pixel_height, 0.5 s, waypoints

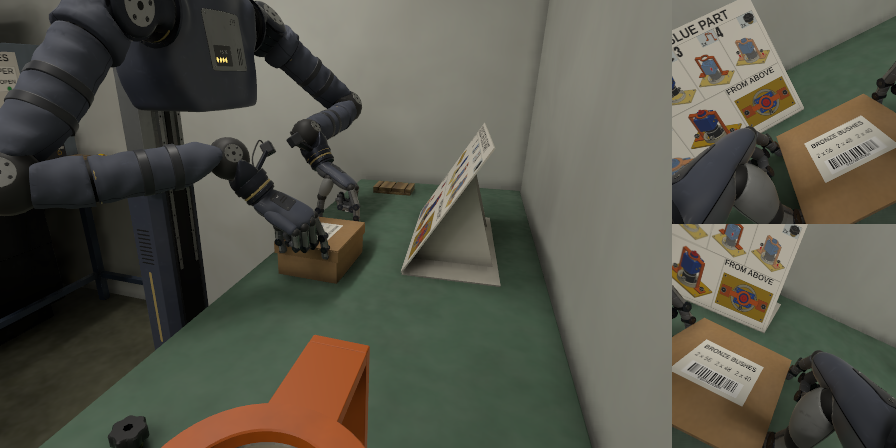R -65 317 739, 10 96 26, 93 0 -36, 49, tips 13 4 124, 14 93 126, 6 43 72, -10 41 64, -21 39 58. L 1 317 913, -10 96 -25, -93 0 36, 50, tips 12 -2 125, 14 -91 126, 6 -43 73, -10 -40 64, -22 -39 59. Base. Camera 385, 0 34 94, 100 1 0

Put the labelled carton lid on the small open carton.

R303253057500500500501t503499500i501500500m500500500r500500500l500500500 L336223058500500500501t503500500i501500500m500500501r500500500l501499501 B500500500
